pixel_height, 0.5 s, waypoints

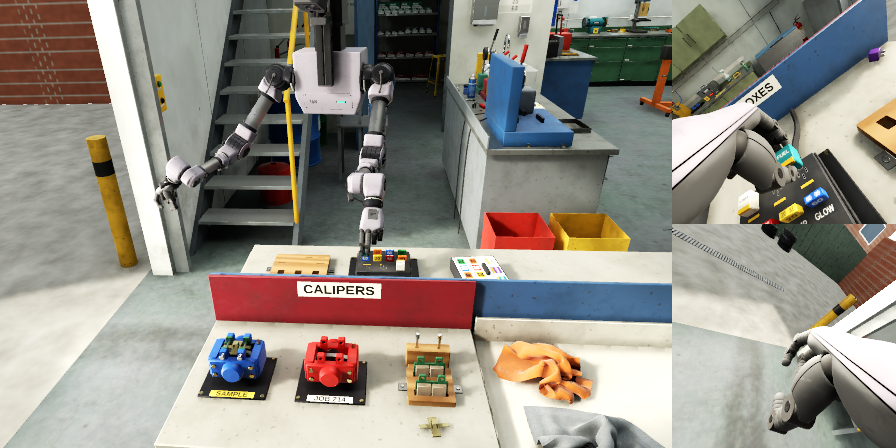R -726 806 1790, 2 100 -1, -82 2 57, 24, tips 15 20 109, 23 74 110, 5 43 74, -11 40 66, -27 37 60. L 73 777 1360, -6 99 -12, 13 12 98, 22, tips 14 -28 124, 22 -66 125, 5 -65 126, -12 -42 56, -28 -40 51. Base. Camera 884, -1 45 89, 100 3 0

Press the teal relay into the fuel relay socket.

R167211067501501501501t500499500i500500500m500500500r500500499l500500499 L365253091500500499485t505472490i499514496m500515493r500499499l500499500 B500500500
